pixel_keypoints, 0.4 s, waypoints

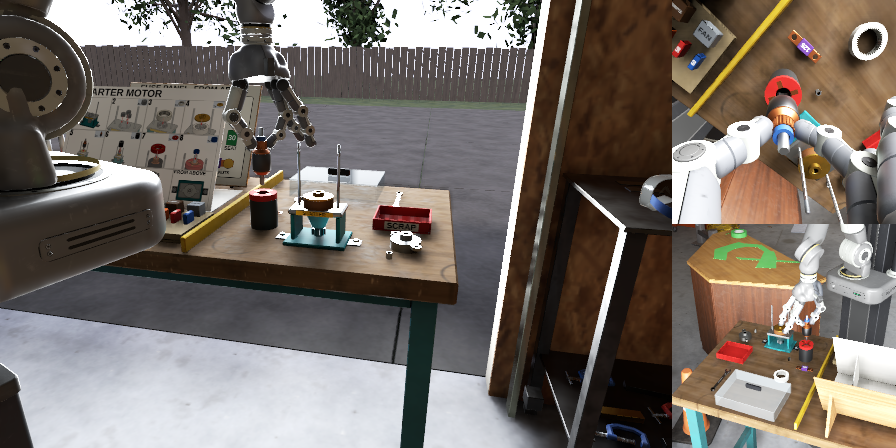R -149 -170 897, -1 94 34, 87 -16 48, 17, tips 0 -22 175, 30 102 174, 0 18 177, -30 95 176. Base. Camera 329, 1 -94 -34

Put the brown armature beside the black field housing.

R423280502420375506431374498t500511495i500507496m500482493 B500500500
